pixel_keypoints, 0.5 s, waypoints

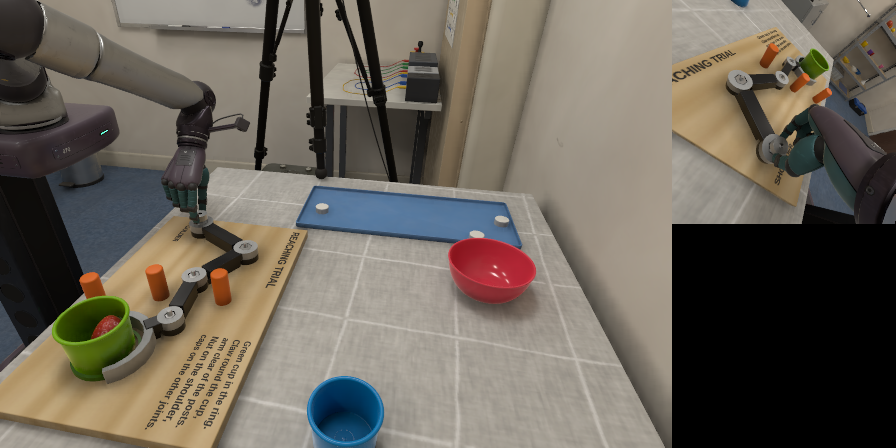R -290 -23 859, -2 85 52, -8 52 -85, 13, tips 15 28 125, 16 66 125, 6 45 70, -10 41 63, -21 40 56. Base. Camera 498, 1 -85 -52

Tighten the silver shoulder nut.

R354404500367476503360489497t490496500i508503500m500500499r500500500l500500500 B500500500
